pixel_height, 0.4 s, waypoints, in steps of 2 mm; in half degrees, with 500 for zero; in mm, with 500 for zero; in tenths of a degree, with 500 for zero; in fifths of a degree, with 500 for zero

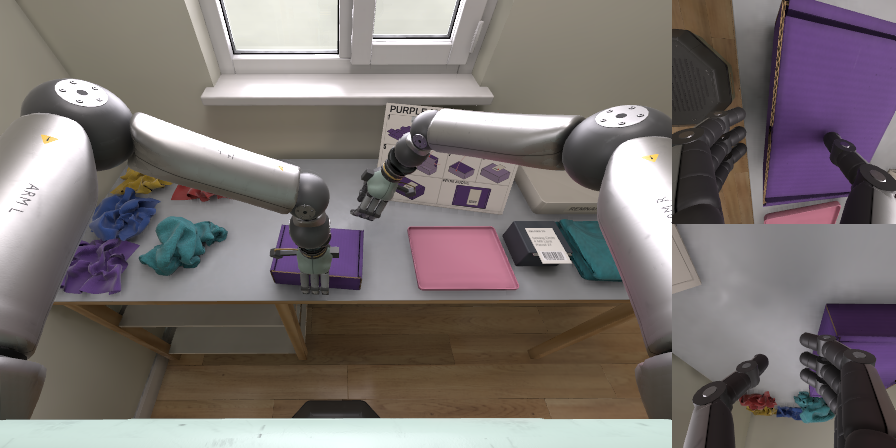R 73 612 541, -42 90 9, -4 9 -100, 35, tips 0 -27 145, 23 26 147, 0 25 147, -23 25 147. L -46 643 353, 0 98 18, 3 -18 98, 87, tips 0 55 145, 23 -50 146, 0 -51 146, -23 -51 147. Base. Head 0 52. Camera 1480, 0 79 61, 100 0 0

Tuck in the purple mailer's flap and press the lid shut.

R392214451524502487499t500500500i500500500m500500500r500500500 L314262430497500499494t500495501i500500500m500500500r500500500 B500500500 E499499
